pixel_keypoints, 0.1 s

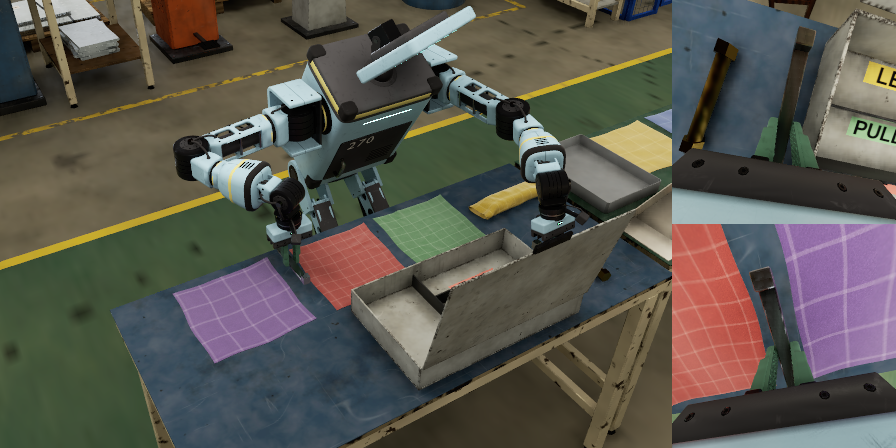R -120 95 1882, 1 80 61, -88 30 -38, 19. L 581 87 1874, 15 90 41, -85 32 -41, 19. Base. Camera 1272, -1 -80 -61

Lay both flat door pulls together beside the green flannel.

R456494500461545498455549502 L713476498712539501717535496 B500500500
